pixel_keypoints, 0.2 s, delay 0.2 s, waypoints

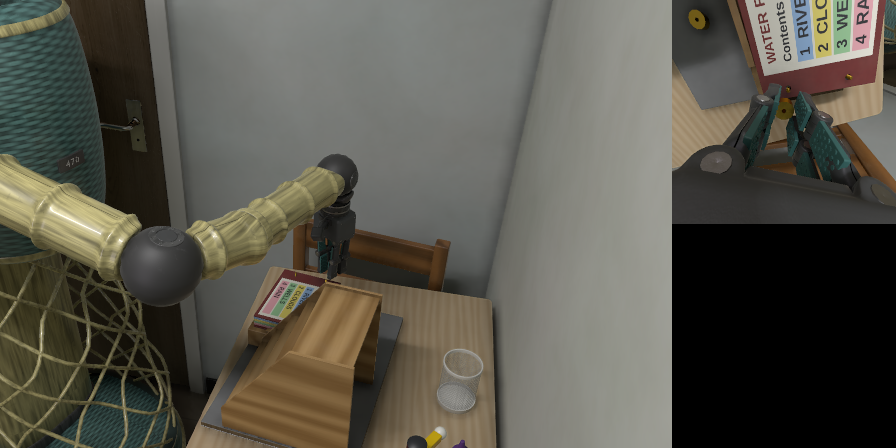R -8 93 1410, -4 84 54, -69 -42 59, 19. Camera 974, 5 -84 -55

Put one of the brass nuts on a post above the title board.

R496496498496566502490560494
